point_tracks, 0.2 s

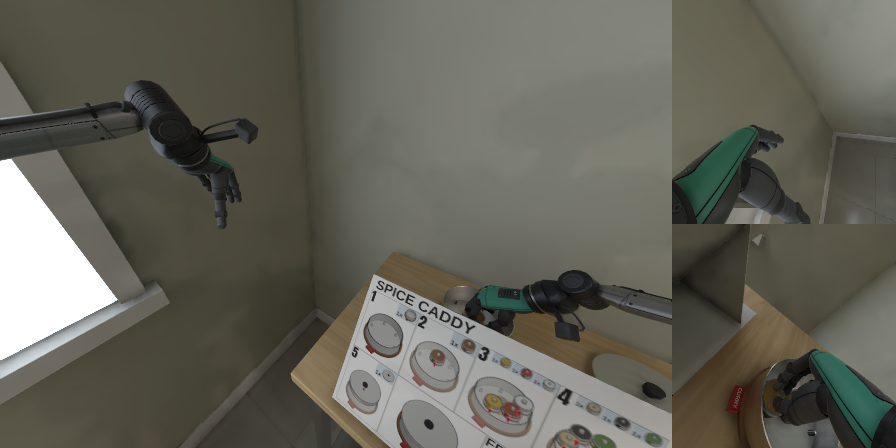R 369 257 568, -2 84 54, -79 -35 50, 6, tips 15 36 124, 24 56 125, 7 58 125, -10 41 61, -21 40 54. L -229 -32 482, 0 85 52, 15 52 -84, 96, tips 15 12 123, 21 -106 124, 4 -106 125, -13 -107 122, -28 -104 102. Base. Camera 1463, 0 -85 -53
0: (500.4, 292.6, 0.503)
1: (486.1, 327.3, 0.561)
2: (474.9, 321.5, 0.574)
3: (0.015, 0.036, 0.124)
4: (0.024, 0.056, 0.125)
5: (0.007, 0.058, 0.125)
6: (-0.010, 0.041, 0.061)
7: (-0.021, 0.040, 0.054)
10: (212.6, 151.0, 0.419)
11: (220.9, 221.8, 0.433)
12: (234.7, 196.6, 0.531)
13: (0.015, 0.012, 0.123)
14: (0.021, -0.106, 0.124)
15: (0.004, -0.106, 0.125)
16: (-0.013, -0.107, 0.122)
17: (-0.028, -0.104, 0.102)
base: (0.000, 0.000, 0.000)

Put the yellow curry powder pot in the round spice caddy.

0: (498.3, 296.0, 0.508)
1: (483.1, 329.3, 0.568)
2: (474.4, 324.8, 0.579)
3: (0.015, 0.041, 0.122)
4: (0.024, 0.054, 0.125)
5: (0.007, 0.056, 0.125)
7: (-0.021, 0.040, 0.055)
10: (212.5, 151.1, 0.419)
11: (220.8, 221.8, 0.433)
12: (234.6, 196.6, 0.531)
